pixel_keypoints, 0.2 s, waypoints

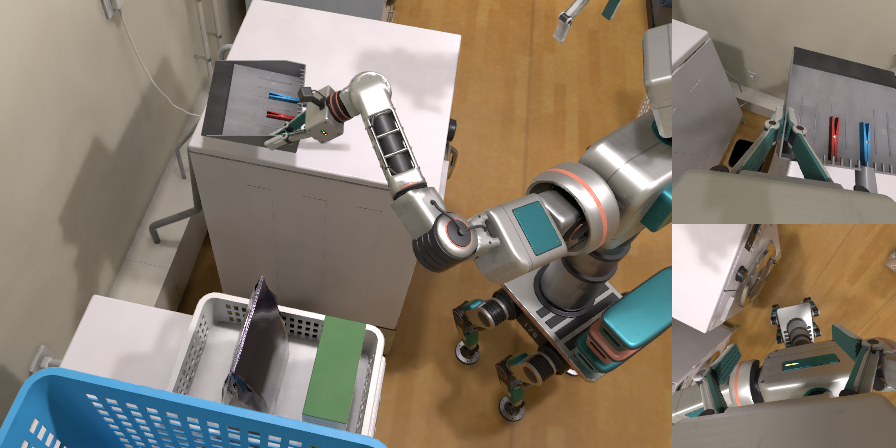R 558 -442 1399, -5 54 84, 84 -44 33, 144. L -140 -186 1387, -79 30 53, 4 -84 54, 2. Camera 2313, 5 -54 -84

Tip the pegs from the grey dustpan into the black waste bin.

R765143500718226500769190500 L458378474417407474417415477
